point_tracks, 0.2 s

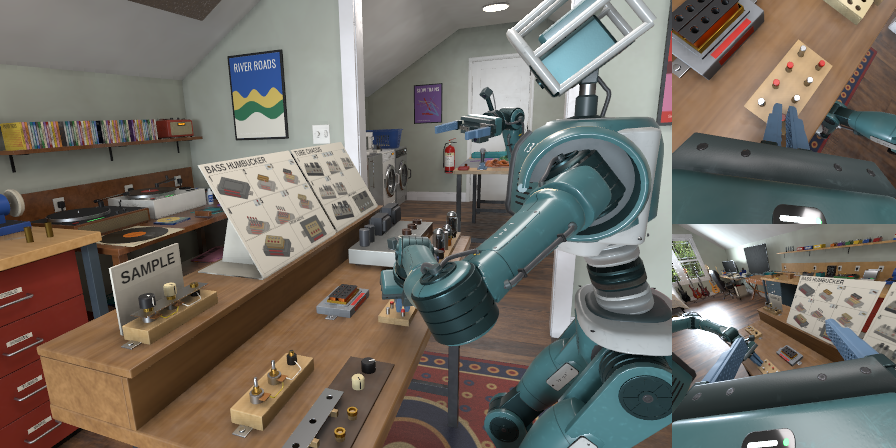R 316 -247 1169, -88 27 -38, -45 -31 84, 110. L 153 187 995, 1 64 77, 100 -5 3, 8. Base. Camera 458, -5 -97 -23
0: (486.2, 123.0, 1.215)
1: (470.0, 134.4, 1.114)
2: (436.9, 128.1, 1.223)
10: (407.9, 276.3, 0.902)
11: (407.8, 304.5, 0.995)
12: (395.8, 305.2, 0.994)
base: (0.000, 0.000, 0.000)

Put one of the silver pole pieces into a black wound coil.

10: (407.6, 274.1, 0.901)
11: (405.9, 302.5, 0.994)
12: (397.2, 303.0, 0.993)
